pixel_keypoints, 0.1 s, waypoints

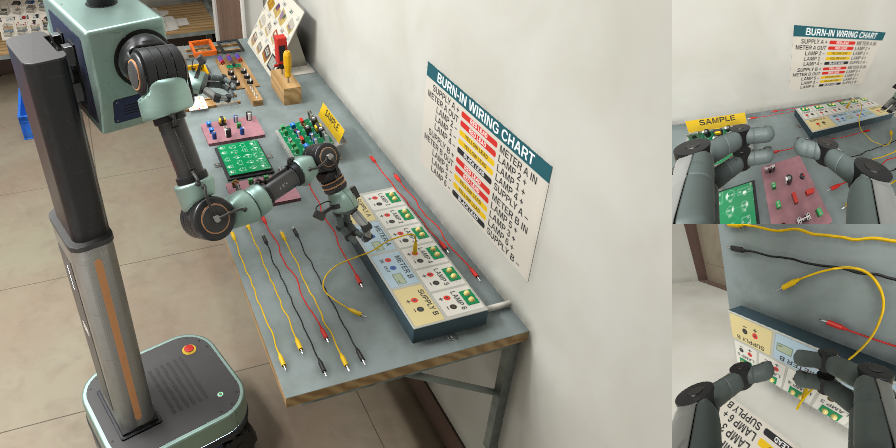R 66 42 1702, 43 85 29, -48 -5 88, 18, tips 0 -18 129, 12 17 130, -12 17 131. L -295 -378 2007, 94 27 19, -1 59 -81, 18, tips 0 18 130, 12 -17 130, -12 -17 130. Base. Camera 1197, 0 -81 -59

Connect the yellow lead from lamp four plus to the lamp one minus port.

R502477493521546488521537494t500499500i500501500m500500501 L359286500398311498400300502t500501499i500500500m500500500 B500500500
